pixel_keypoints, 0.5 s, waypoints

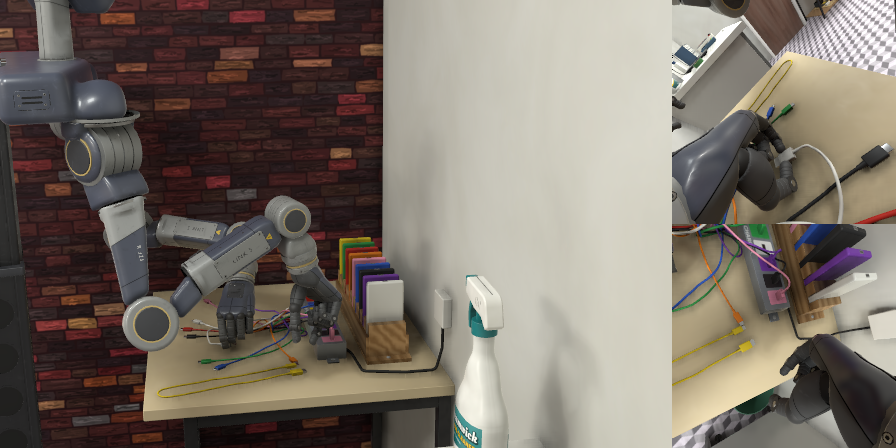R -57 209 1668, -16 98 -9, 65 18 74, 17, tips 15 25 124, 15 69 125, 7 44 74, -10 40 66, -21 39 59. L -223 260 1880, 0 98 17, 8 -17 98, 4, tips 18 -33 106, 18 -59 108, 6 -44 70, -10 -40 62, -21 -39 56. Base. Camera 739, -1 -97 -26

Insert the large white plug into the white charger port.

R475558509460652510474653513t500500500i500500500m500500500r500500500l500500500 L390571494390653490389657493t500495497i501508496m500500496r500500496l500499497 B500500500
